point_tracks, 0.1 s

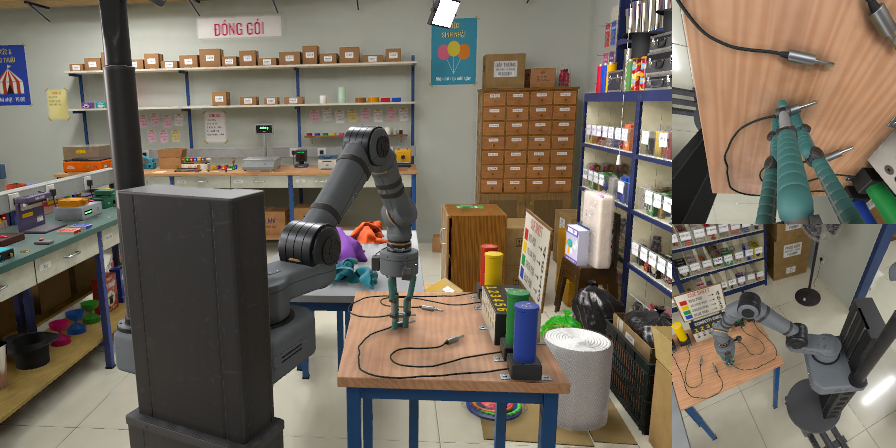R 167 262 1550, 2 98 20, 65 -16 74, 20. Base. Camera 591, -2 -98 -20
0: (398.0, 278.1, 1.526)
1: (393.4, 323.6, 1.535)
2: (402.1, 319.3, 1.565)
base: (0.000, 0.000, 0.000)

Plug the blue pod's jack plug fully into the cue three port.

0: (401.8, 270.9, 1.523)
1: (398.2, 315.9, 1.537)
2: (404.8, 313.0, 1.557)
